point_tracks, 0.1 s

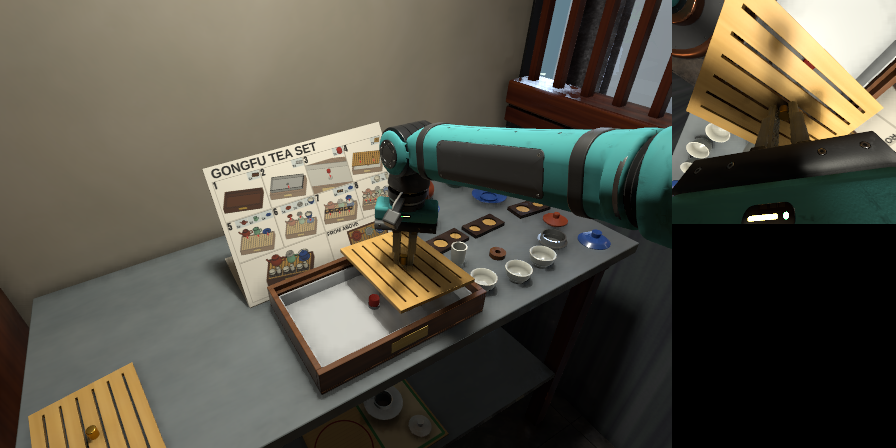R 133 65 802, 4 86 51, -98 -7 20, 15. Camera 1425, -6 -82 -57
0: (405.9, 202.3, 0.740)
1: (411.7, 257.2, 0.798)
2: (393.8, 255.6, 0.805)

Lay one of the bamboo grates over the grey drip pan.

0: (411.0, 204.8, 0.751)
1: (413.1, 258.4, 0.811)
2: (402.8, 257.5, 0.815)
